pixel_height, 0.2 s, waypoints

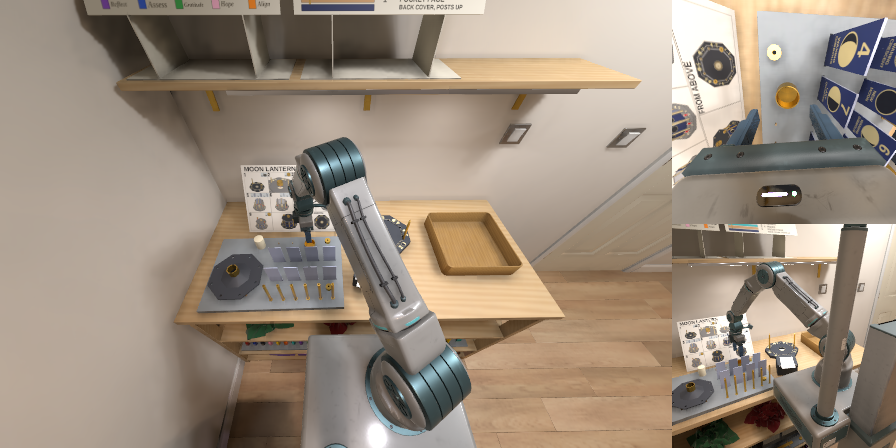R -112 694 568, 0 100 1, 17 1 -99, 72. Base. Head -1 49. Camera 811, 0 75 66, 100 0 0

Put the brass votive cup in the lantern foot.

R308235098498500500500 B500500500 E500500
